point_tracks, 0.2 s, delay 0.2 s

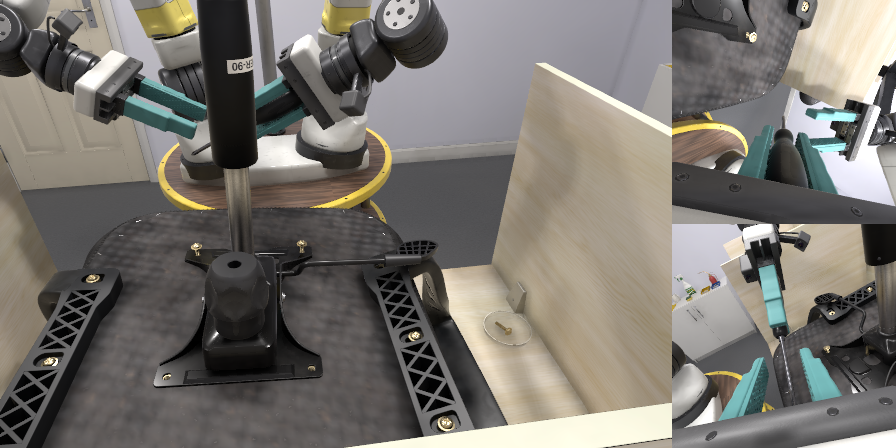R -212 -154 673, 91 35 23, -8 68 -73, 40. L -127 -149 667, -84 35 41, -53 -65 -55, 27. Camera 645, -2 -83 -56
0: (108.4, 84.5, 0.646)
1: (197.5, 108.8, 0.695)
2: (184.9, 129.6, 0.651)
10: (316.2, 82.1, 0.618)
11: (237.9, 108.3, 0.654)
12: (258.4, 133.2, 0.680)

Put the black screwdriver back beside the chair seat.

0: (137.4, 96.3, 0.654)
1: (223.2, 120.0, 0.705)
2: (212.5, 141.5, 0.661)
10: (316.2, 82.0, 0.618)
11: (244.0, 115.6, 0.661)
12: (252.7, 126.1, 0.672)
